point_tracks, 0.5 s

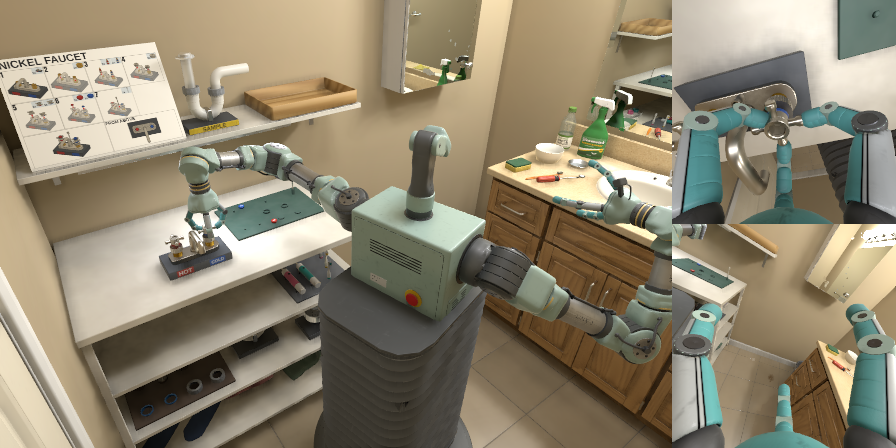R 635 -82 1174, -52 -37 77, 85 -26 45, 142, tips 0 -82 147, 71 41 147, -71 41 147. L -394 26 1399, 3 85 53, 65 -42 63, 37, tips 0 29 132, 23 -13 132, -22 -13 131. Base. Camera 861, -1 -84 -54
0: (623.4, 207.8, 1.082)
1: (557.6, 199.0, 1.137)
2: (595.3, 185.1, 1.211)
3: (0.000, -0.082, 0.147)
4: (0.071, 0.041, 0.147)
5: (-0.071, 0.041, 0.147)
10: (201.5, 197.7, 1.335)
11: (216.4, 227.4, 1.417)
12: (201.2, 235.4, 1.380)
13: (0.000, 0.029, 0.132)
14: (0.023, -0.013, 0.132)
15: (-0.022, -0.013, 0.131)
base: (0.000, 0.000, 0.000)

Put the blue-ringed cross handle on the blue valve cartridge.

0: (624.1, 208.1, 1.081)
1: (558.1, 199.3, 1.137)
2: (595.9, 185.4, 1.210)
10: (202.5, 202.1, 1.341)
11: (215.3, 232.5, 1.418)
12: (204.4, 238.4, 1.392)
13: (0.000, 0.008, 0.121)
14: (-0.005, 0.003, 0.110)
15: (0.004, 0.001, 0.111)
